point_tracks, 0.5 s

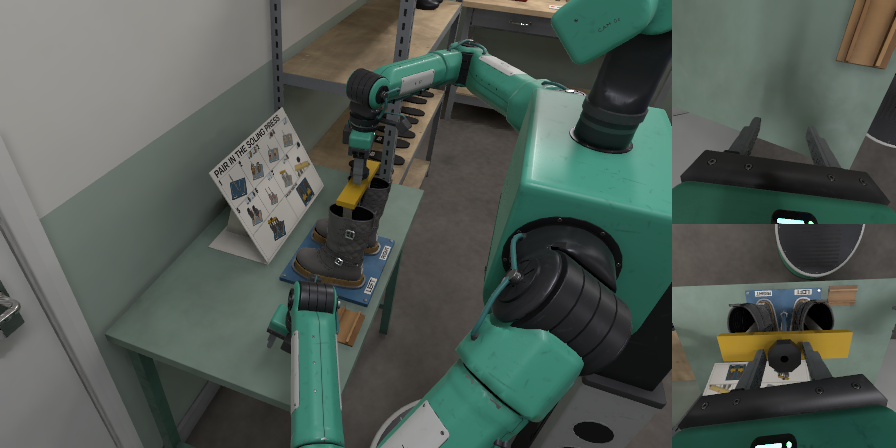R 57 -124 1112, -5 78 63, -21 61 -77, 54. L -102 268 984, -29 62 73, 89 45 -2, 67. Base. Camera 906, 4 -78 -63
0: (363.1, 125.7, 1.037)
1: (361.5, 163.3, 1.141)
2: (356.1, 179.3, 1.084)
10: (300.2, 323.3, 0.896)
11: (305.2, 358.4, 0.983)
12: (268.7, 339.8, 0.985)
base: (0.000, 0.000, 0.000)

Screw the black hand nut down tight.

0: (362.4, 125.7, 1.036)
1: (351.7, 163.5, 1.137)
2: (365.8, 179.1, 1.086)
10: (300.2, 323.4, 0.896)
11: (305.2, 358.4, 0.983)
12: (268.7, 339.8, 0.985)
